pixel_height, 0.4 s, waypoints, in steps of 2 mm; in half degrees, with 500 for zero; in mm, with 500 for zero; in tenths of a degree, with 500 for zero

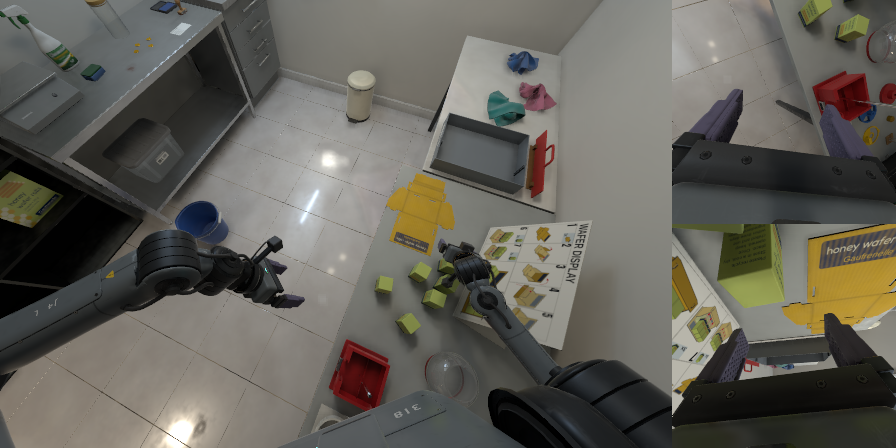R 425 762 240, 30 78 55, -91 6 41, 92. L -121 588 87, 45 89 1, 53 -26 -81, 94. Base. Camera 1668, 0 92 40, 100 0 0

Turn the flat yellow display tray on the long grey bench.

R451220440485451503500 L288284540 B500500500
